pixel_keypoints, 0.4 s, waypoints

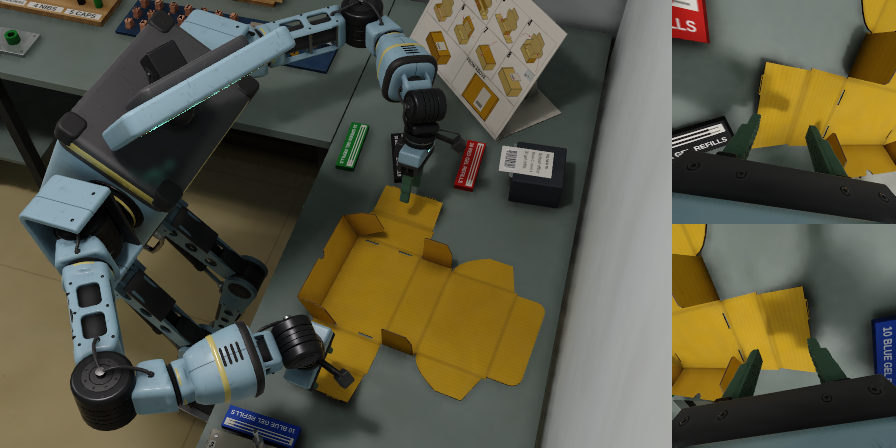R -32 268 1512, 16 36 92, -38 88 -28, 60. L 164 -77 1762, -9 79 61, -40 53 -75, 60. Base. Camera 2229, -4 -60 -80

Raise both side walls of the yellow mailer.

R474700527492703524474759519 L579401517567479525580447520 B500500500
